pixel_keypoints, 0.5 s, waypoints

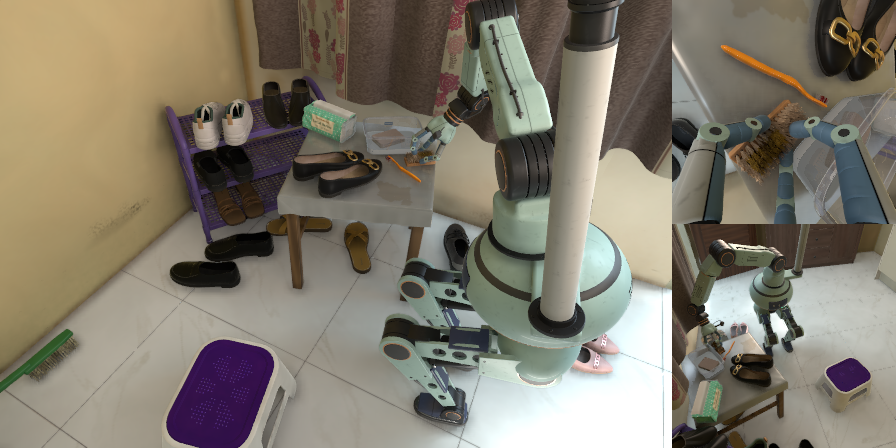R 271 -228 1463, -56 62 55, -44 -78 44, 30, tips 0 -26 146, 13 8 140, -23 17 146. Camera 1348, 1 -73 -69

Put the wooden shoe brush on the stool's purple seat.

R610345489588392492582380487t500520491i495497501m522476484
